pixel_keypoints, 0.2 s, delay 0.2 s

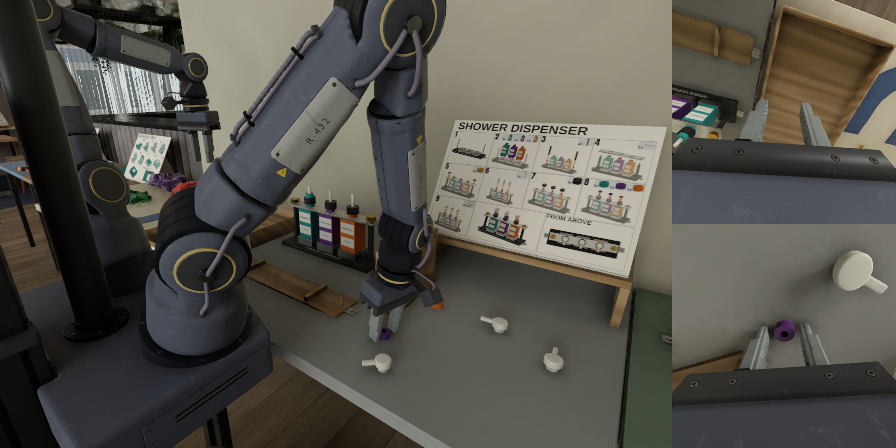R 92 200 691, -9 88 47, -81 21 -54, 37. L -360 -181 985, 2 94 35, -88 -15 45, 38. Base. Camera 444, -2 -94 -35

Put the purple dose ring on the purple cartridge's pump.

R557580500553651490541660510 L361331500 B500500500
